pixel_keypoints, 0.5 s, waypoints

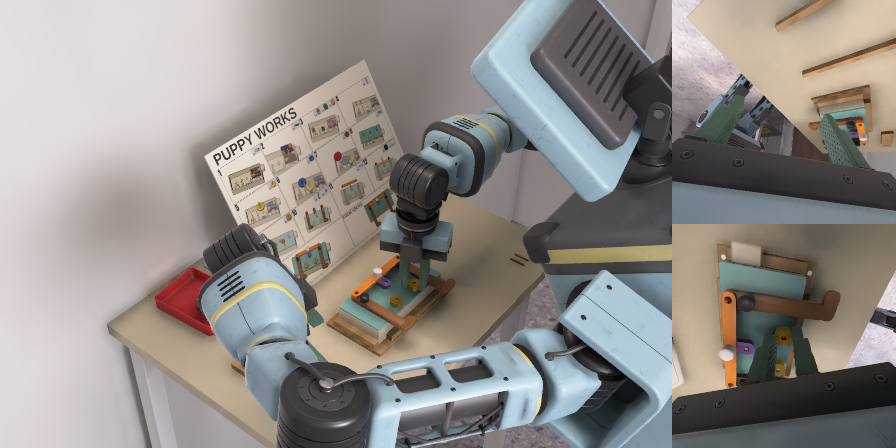R 132 96 1478, 2 78 63, 95 17 -24, 19. L -25 175 1282, 51 63 59, -15 -61 78, 90. Base. Camera 1068, -1 -78 -63

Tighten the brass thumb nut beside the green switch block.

R579499499560580498593584501 L438605500 B500500500
